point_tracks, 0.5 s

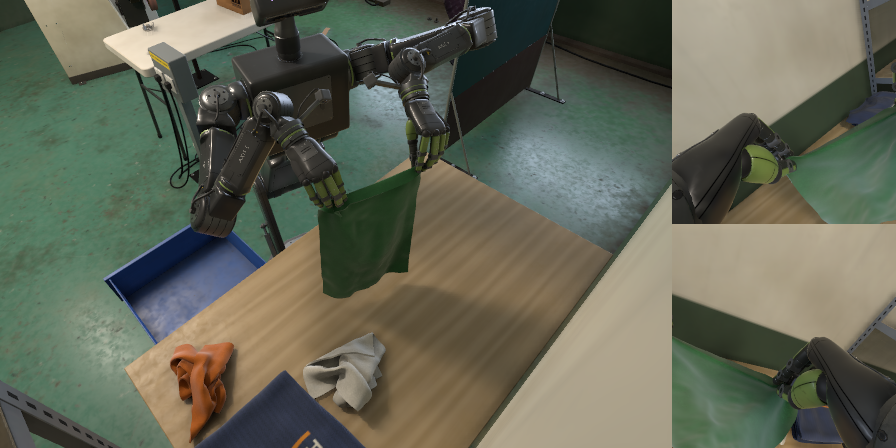R 7 -57 860, 41 73 56, 40 40 -82, 0, tips 10 41 124, 22 50 125, 4 57 125, -12 47 122, -27 49 109. L 182 -130 913, -3 91 42, -41 -39 82, 0, tips 17 -38 126, 20 -54 127, 4 -51 126, -13 -46 122, -27 -49 109. Base. Camera 1849, -5 -65 -76
0: (313.2, 147.9, 0.793)
1: (336.4, 193.9, 0.868)
2: (340.3, 197.3, 0.852)
3: (0.010, 0.041, 0.124)
4: (0.022, 0.050, 0.125)
5: (0.004, 0.057, 0.125)
6: (-0.012, 0.047, 0.122)
7: (-0.027, 0.049, 0.109)
10: (423.7, 108.4, 0.863)
11: (414.8, 162.8, 0.922)
12: (420.0, 165.3, 0.905)
13: (0.017, -0.038, 0.126)
14: (0.020, -0.054, 0.127)
15: (0.004, -0.051, 0.126)
16: (-0.013, -0.046, 0.122)
17: (-0.027, -0.049, 0.109)
base: (0.000, 0.000, 0.000)

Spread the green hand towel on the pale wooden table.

0: (313.0, 147.7, 0.793)
1: (336.2, 193.7, 0.868)
2: (340.2, 197.1, 0.852)
3: (0.016, 0.057, 0.118)
4: (0.020, 0.038, 0.121)
5: (0.004, 0.054, 0.124)
6: (-0.012, 0.048, 0.122)
10: (423.7, 108.2, 0.863)
11: (414.8, 162.6, 0.922)
12: (420.0, 165.1, 0.905)
13: (0.017, -0.059, 0.118)
14: (0.019, -0.038, 0.121)
15: (0.004, -0.046, 0.123)
17: (-0.028, -0.049, 0.109)
base: (-0.013, 0.000, 0.013)
